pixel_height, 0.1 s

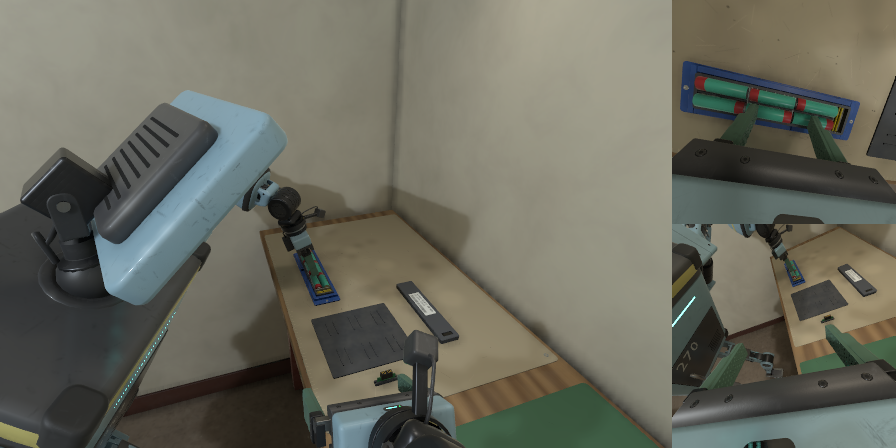R 19 376 303, -26 49 83, 96 10 24, 110. L -87 578 903, 28 96 5, 31 -4 -95, 70. Base. Camera 623, -1 44 90, 100 2 0

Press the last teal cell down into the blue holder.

R358392247 L313267045497500499500 B500500500
